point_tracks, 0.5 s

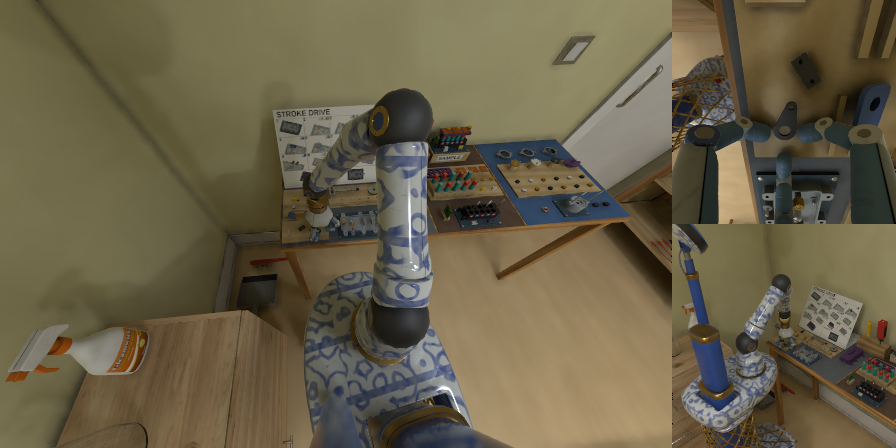R -57 27 846, 0 54 84, 41 -77 49, 32, tips 0 -25 133, 21 12 132, -20 12 133. Base. Head -14 57. Camera 727, 0 -54 -84
0: (317.8, 211.5, 0.745)
1: (316.8, 235.6, 0.833)
2: (323.0, 224.8, 0.859)
3: (0.000, -0.025, 0.133)
4: (0.021, 0.012, 0.132)
5: (-0.020, 0.012, 0.133)
base: (0.000, 0.000, 0.000)
head: (-0.251, 1.001)

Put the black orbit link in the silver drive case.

0: (316.3, 211.5, 0.747)
1: (316.6, 235.8, 0.834)
2: (320.7, 224.3, 0.861)
3: (0.000, -0.024, 0.133)
4: (0.021, 0.013, 0.132)
5: (-0.022, 0.012, 0.133)
head: (-0.253, 1.000)
